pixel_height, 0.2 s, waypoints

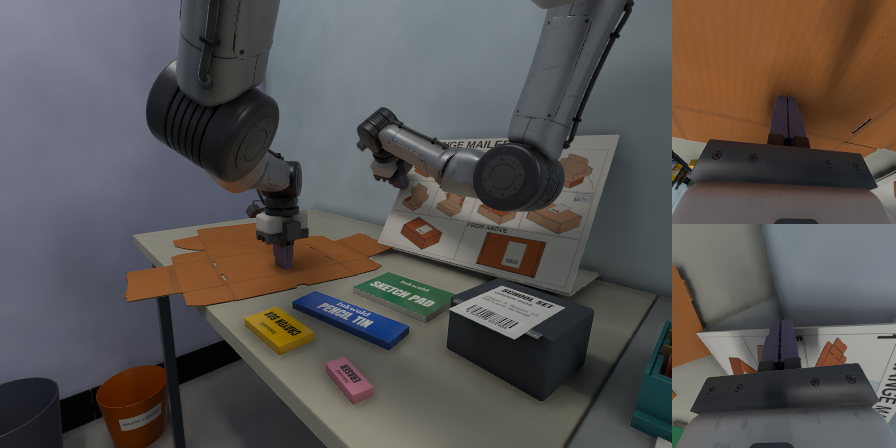R 165 98 881, 41 73 55, 58 -67 46, 1. L -108 245 686, 0 100 0, 79 0 61, 0. Base. Camera 260, 0 23 97, 100 -1 0

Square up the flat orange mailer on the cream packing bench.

R400182161500500500504 L284261014499500500505 B500500500
